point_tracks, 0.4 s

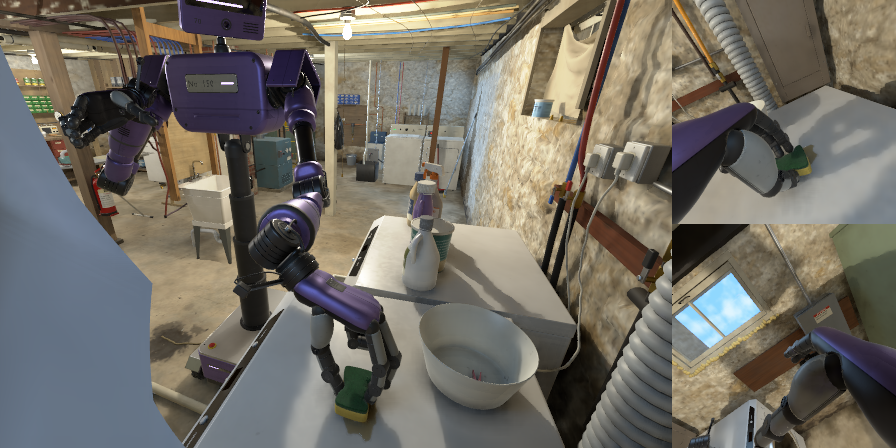R -672 -305 913, 63 60 -49, -74 28 -61, 168, tips 26 -19 216, 37 182 218, 7 183 219, -22 184 213, -49 181 180. L 42 326 608, 13 99 10, -95 10 30, 41, tips 26 -45 218, 41 -112 219, 11 -114 219, -18 -71 108, -37 -70 97. Camera 1585, 1 -92 -38
0: (103.6, 106.2, 0.971)
1: (148.5, 120.3, 0.970)
2: (74.6, 125.1, 0.855)
3: (0.026, -0.019, 0.216)
4: (0.037, 0.182, 0.218)
5: (0.007, 0.183, 0.219)
6: (-0.022, 0.184, 0.213)
7: (-0.049, 0.181, 0.180)
10: (348.0, 327.8, 0.596)
11: (341.3, 383.4, 0.617)
12: (370.7, 385.3, 0.599)
13: (0.026, -0.045, 0.218)
14: (0.041, -0.112, 0.219)
15: (0.011, -0.114, 0.219)
16: (-0.018, -0.071, 0.108)
17: (-0.037, -0.070, 0.097)

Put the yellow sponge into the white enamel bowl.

0: (103.5, 106.3, 0.970)
1: (148.5, 120.4, 0.970)
2: (74.5, 125.2, 0.855)
3: (0.026, -0.018, 0.216)
10: (370.9, 339.7, 0.570)
11: (367.2, 398.0, 0.588)
12: (390.2, 399.7, 0.574)
13: (0.026, -0.053, 0.217)
14: (0.041, -0.109, 0.218)
15: (0.011, -0.111, 0.218)
16: (-0.018, -0.073, 0.102)
17: (-0.036, -0.071, 0.093)
